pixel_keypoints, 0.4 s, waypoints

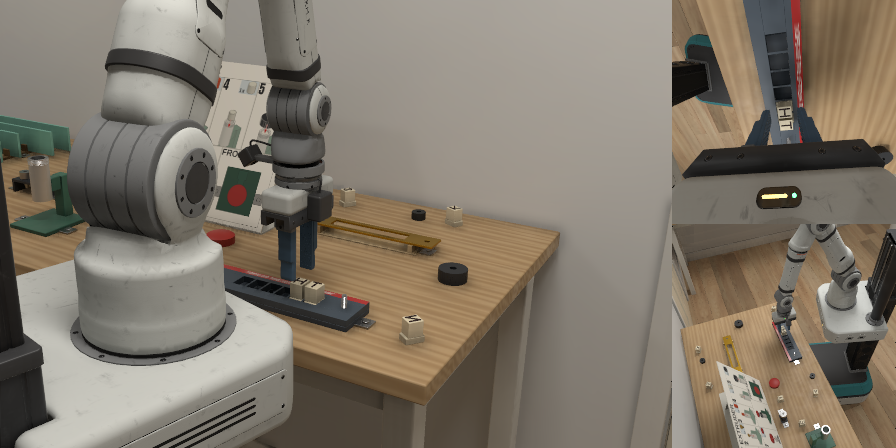R -53 58 1131, -2 94 35, 51 -29 81, 38. Base. Camera 513, 2 -94 -35

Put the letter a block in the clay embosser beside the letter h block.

R420401519403529525437517512 B500500500
